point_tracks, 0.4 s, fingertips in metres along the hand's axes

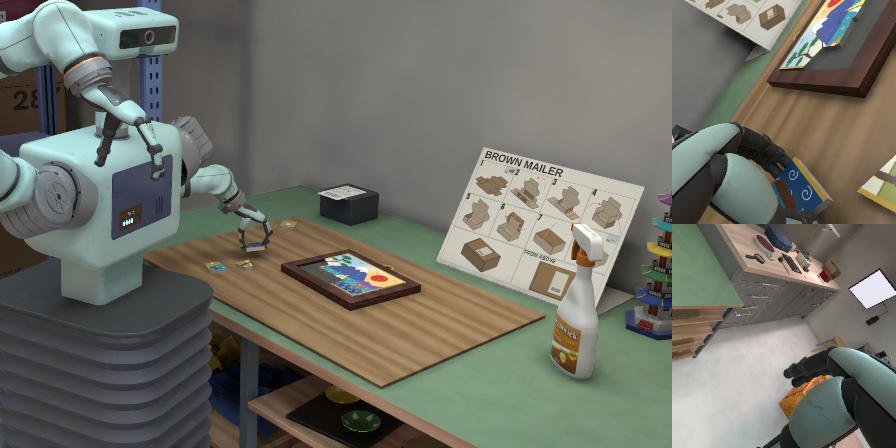R -286 -81 1255, -4 95 32, 90 18 -40, 81, tips 13 -10 103, 18 89 104, 3 90 105. L -215 52 2400, -4 95 32, -94 7 -33, 43, tips 13 -11 104, 18 -67 106, 3 -66 105. Base. Camera 874, 5 -95 -32
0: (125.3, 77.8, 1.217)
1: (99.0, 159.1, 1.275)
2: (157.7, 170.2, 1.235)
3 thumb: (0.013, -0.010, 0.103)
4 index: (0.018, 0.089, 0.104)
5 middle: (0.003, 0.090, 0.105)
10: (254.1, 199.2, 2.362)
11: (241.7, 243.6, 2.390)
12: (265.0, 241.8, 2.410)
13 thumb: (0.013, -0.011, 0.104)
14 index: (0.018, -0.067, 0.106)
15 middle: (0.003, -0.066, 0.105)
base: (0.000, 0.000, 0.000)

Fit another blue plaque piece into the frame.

0: (125.8, 77.7, 1.217)
1: (99.2, 159.0, 1.275)
2: (157.9, 170.2, 1.235)
10: (270.0, 199.7, 2.321)
11: (259.7, 243.6, 2.358)
12: (278.3, 244.1, 2.361)
13 thumb: (0.013, -0.021, 0.103)
14 index: (0.018, -0.059, 0.105)
15 middle: (0.003, -0.062, 0.105)
